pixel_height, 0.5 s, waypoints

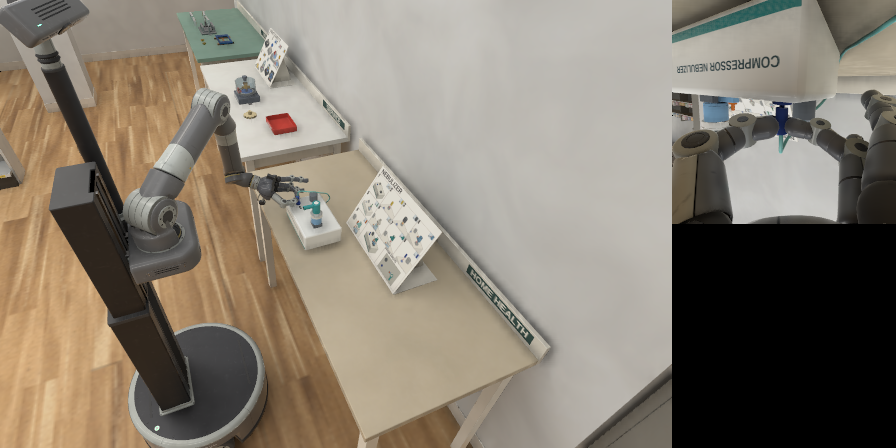R -133 1061 1335, 94 32 -12, 13 -1 99, 6, tips 0 -18 159, 30 95 176, 0 11 161, -30 94 177. Base. Camera 1169, 2 67 74, 100 -3 0

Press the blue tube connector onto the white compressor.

R297199098500500501494t500517490i500500500m500474481r500499499 B500500501
